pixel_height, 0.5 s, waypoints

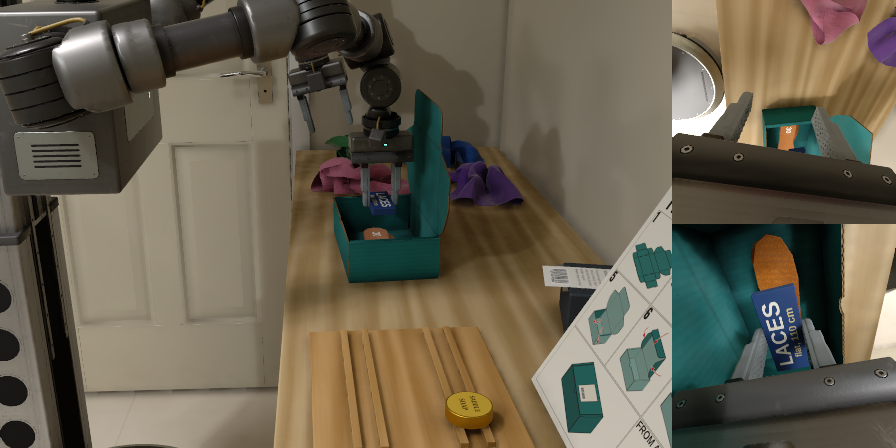R 76 430 1325, 0 100 0, -99 0 -10, 41. L -16 336 1547, 24 97 3, 97 -24 -8, 70. Base. Camera 538, 0 34 94, 100 1 0

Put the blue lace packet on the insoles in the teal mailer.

R377192108500500500497 L329121202 B500500500
